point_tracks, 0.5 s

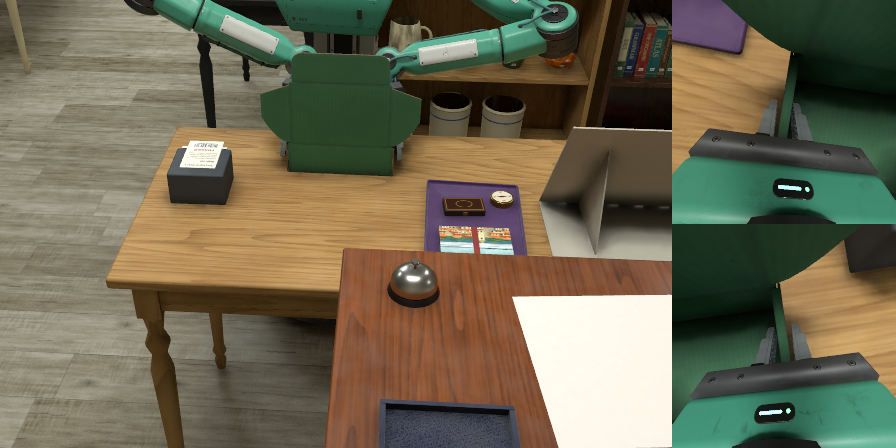R -104 -165 1824, -13 99 7, -99 -13 -1, 23. L 129 -156 1816, 4 100 7, -99 3 11, 21. Base. Camera 954, 0 -81 -58
0: (296.1, 99.2, 1.816)
1: (298.8, 152.6, 1.825)
2: (280.4, 150.2, 1.824)
10: (389.6, 102.1, 1.808)
11: (382.6, 155.3, 1.818)
12: (400.4, 154.5, 1.814)
base: (0.000, 0.000, 0.000)

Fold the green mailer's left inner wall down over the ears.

0: (295.6, 102.7, 1.822)
1: (297.5, 155.8, 1.827)
2: (279.1, 153.2, 1.826)
10: (389.3, 105.5, 1.813)
11: (383.4, 158.7, 1.818)
12: (401.9, 157.3, 1.813)
